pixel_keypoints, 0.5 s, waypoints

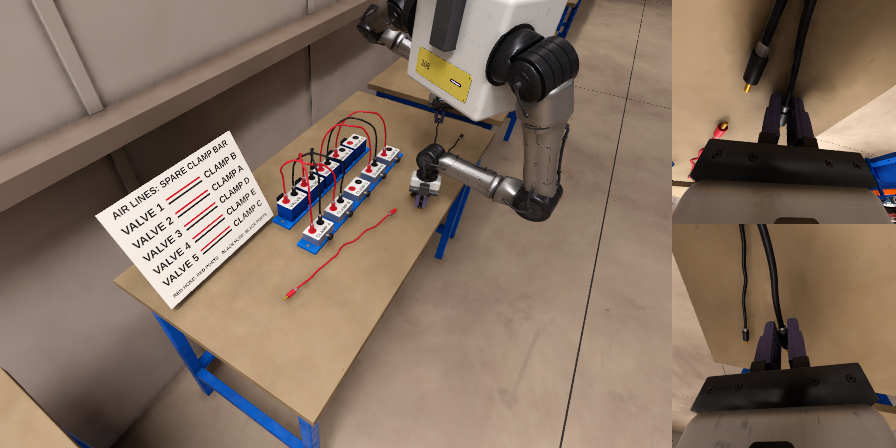R 418 -425 1520, 4 81 58, -96 -12 24, 12. L 293 -76 1295, -4 77 64, 96 21 -19, 12. Base. Camera 885, 1 -70 -71

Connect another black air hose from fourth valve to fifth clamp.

R569300508574346496569347491 L611418427599449459594448452
